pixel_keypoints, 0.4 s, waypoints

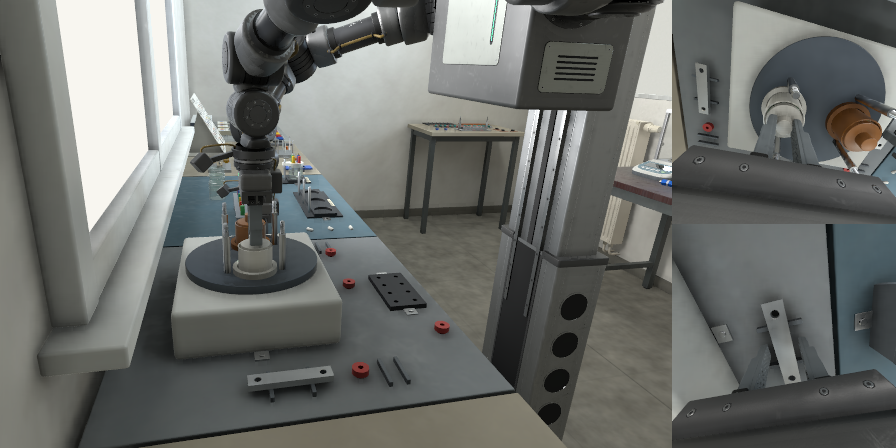R -187 50 1145, -4 94 33, -24 -33 91, 40. L -139 19 803, -3 94 33, -24 -33 91, 21. Base. Camera 454, 4 -94 -33

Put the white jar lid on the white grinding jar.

R423459500424533511423525490 L417414500418508507421525493 B500500500
